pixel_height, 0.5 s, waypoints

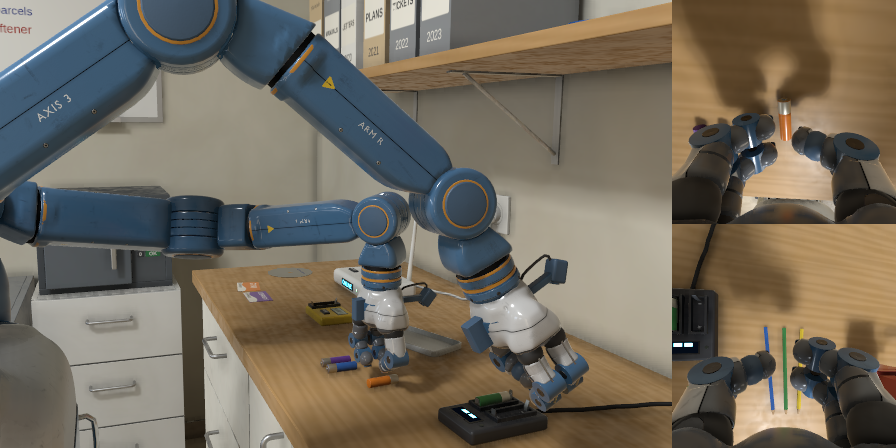R 217 264 659, 47 88 6, 34 -12 -93, 13, tips 0 -19 108, 15 17 109, -16 17 109. L 69 346 943, 1 100 4, 42 3 -91, 13, tips 0 18 108, 15 -17 109, -15 -17 109. Camera 387, 0 15 99, 100 -1 0

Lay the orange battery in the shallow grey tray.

R539380123500500500499t500500500i500500500m500500500 L382371020500500503501t500500501m500500500
